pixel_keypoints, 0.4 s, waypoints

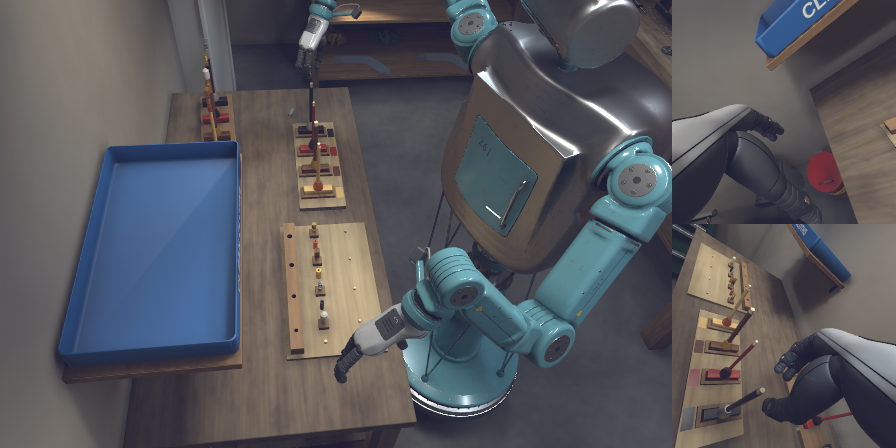R -68 -435 1467, -6 66 75, -54 61 -58, 35, tips 15 22 124, 24 72 125, 6 72 125. L 60 223 871, -4 63 77, 90 -31 30, 96, tips 15 12 123, 21 -106 124, 4 -106 125. Base. Camera 1104, 4 -63 -77

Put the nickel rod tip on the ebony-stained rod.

R478201506482256504472266507t500500500i500500500m500501500 L542645500 B500500500
